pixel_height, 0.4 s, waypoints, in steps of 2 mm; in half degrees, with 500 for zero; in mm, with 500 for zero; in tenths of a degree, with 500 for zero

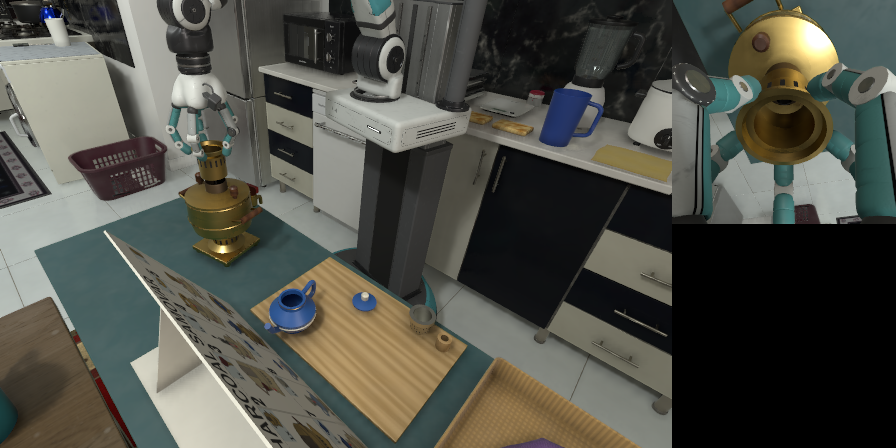R -259 305 709, 0 100 0, -93 0 36, 68, tips 0 -41 146, 39 -13 146, 25 34 146, -25 34 146, -40 -13 146. Base. Camera 1341, 2 57 82, 100 -3 0

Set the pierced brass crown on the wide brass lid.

R209148515500500500485t500510497i486505496m490488496r510487495l514506496 B500500500
